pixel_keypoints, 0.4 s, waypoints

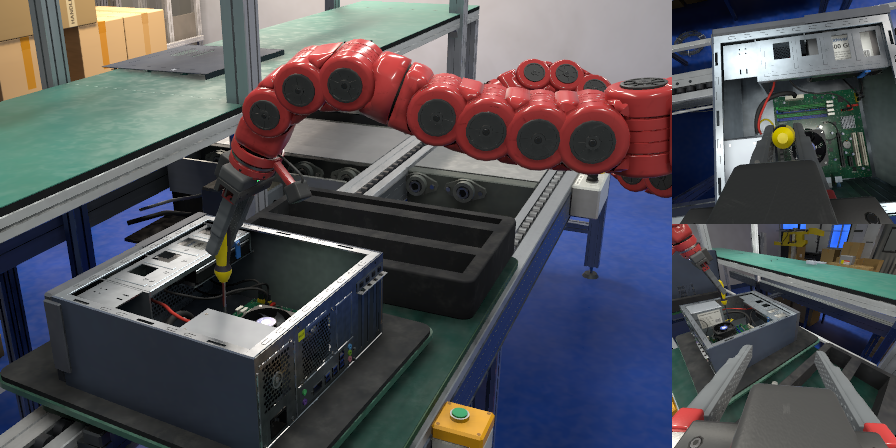R 149 -165 1420, -90 41 -13, -28 -33 90, 80. L -163 25 1110, -37 75 54, 51 -32 80, 23. Camera 1518, -1 -92 -38

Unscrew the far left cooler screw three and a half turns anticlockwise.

R638325500 L418426525386529496385538510
